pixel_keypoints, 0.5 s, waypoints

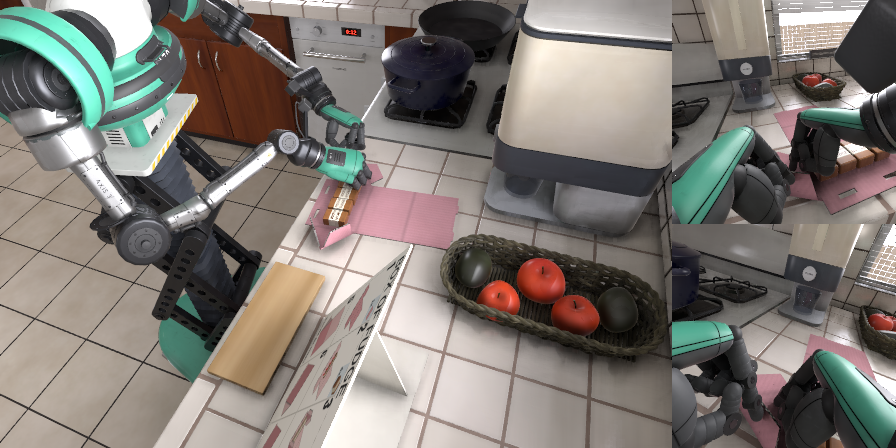R 54 -115 1079, 33 32 89, 93 5 -36, 0, tips 21 45 80, 17 47 124, 6 44 74, -10 40 66, -22 39 60. L 28 -153 1089, 7 98 16, -90 -1 43, 0, tips 21 -44 80, 18 -45 123, 6 -44 75, -10 -40 66, -23 -39 60. Base. Camera 723, -8 -68 -72

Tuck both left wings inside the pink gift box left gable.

R506394503518429503526429503t501500500i500502501m500500500r500500500l500500500 L514336504513413504521412504t500500500i499493502m500501500r500500500l500500500
